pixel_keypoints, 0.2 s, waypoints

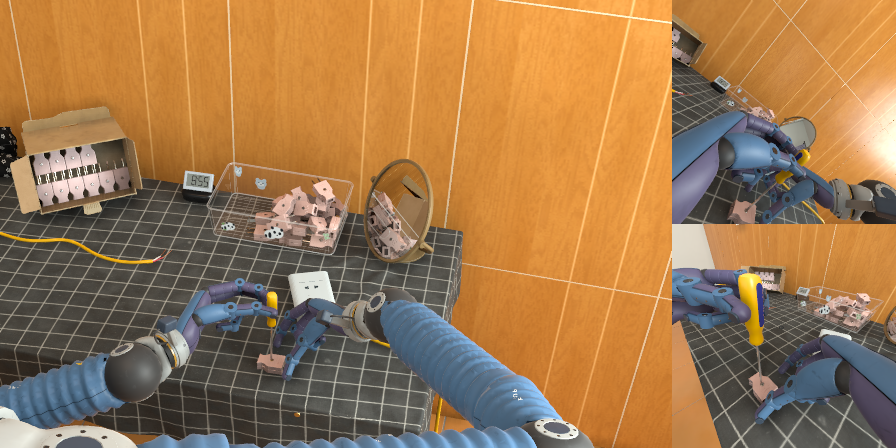R -86 220 1787, -64 69 34, -26 -62 74, 37, tips 15 4 144, 15 78 142, 6 35 80, -9 31 70. L -111 132 1703, 99 -6 16, 16 66 -73, 13, tips 17 -27 145, 24 -55 142, 7 -54 142, -9 -29 61. Camera 1936, 3 -77 -64

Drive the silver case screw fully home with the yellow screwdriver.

R494624500452711501444678499t500500500i500500500m500500501r500500500 L359654484433629502427617496t501470497i498515494m498513493r500500500
